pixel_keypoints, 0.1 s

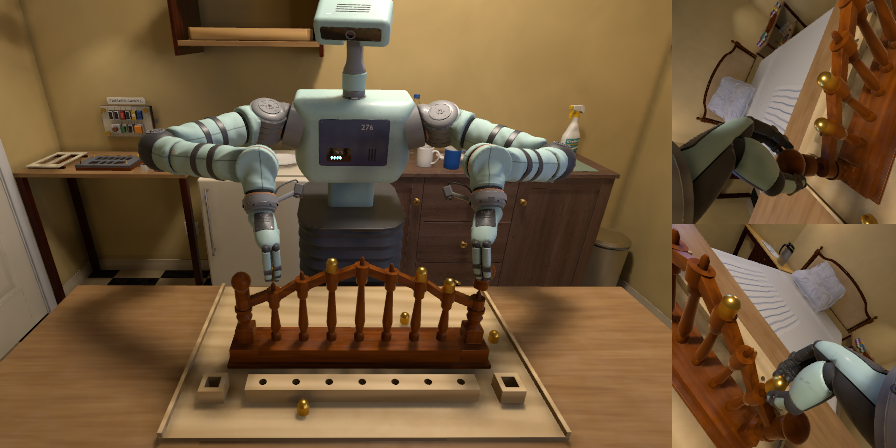R -120 91 760, -1 90 43, 18 42 -89, 14, tips 13 25 104, 20 52 105, 5 50 105. L 276 86 761, 18 92 35, 33 -39 86, 31, tips 13 -15 105, 20 -58 105, 5 -59 105. Base. Camera 611, 1 -91 -42

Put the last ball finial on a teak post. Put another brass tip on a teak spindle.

R432491508435573499435582515t501510498i499493499m500496498 L640486508644567499643581516t501488498i499505499m500506498 B500500500
